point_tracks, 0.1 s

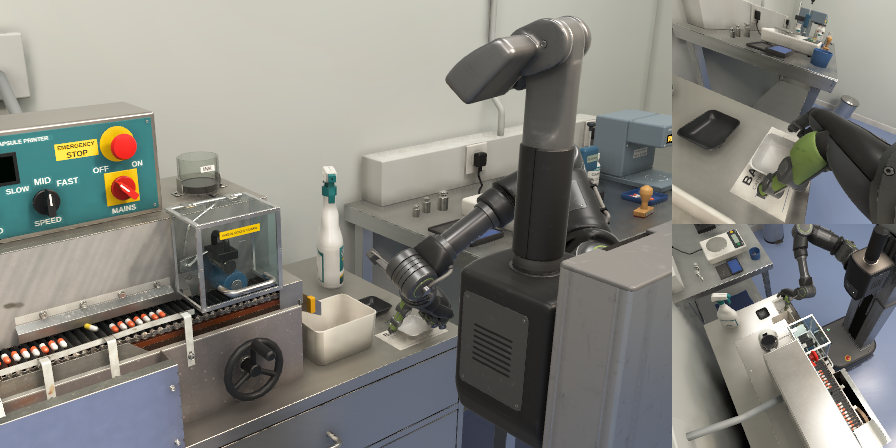R 152 184 1412, -28 72 64, 79 -20 57, 61, tips 16 -2 113, 17 100 109, 6 50 71, -12 46 64, -26 44 58. Camera 671, -1 -94 -33
0: (436.3, 276.3, 1.335)
1: (397.8, 323.4, 1.389)
2: (428.3, 312.1, 1.435)
3: (0.016, -0.002, 0.113)
4: (0.017, 0.100, 0.109)
5: (0.006, 0.050, 0.071)
6: (-0.012, 0.046, 0.064)
7: (-0.026, 0.044, 0.058)

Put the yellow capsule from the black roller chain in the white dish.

0: (437.2, 261.5, 1.326)
1: (398.4, 309.5, 1.379)
2: (429.1, 298.6, 1.425)
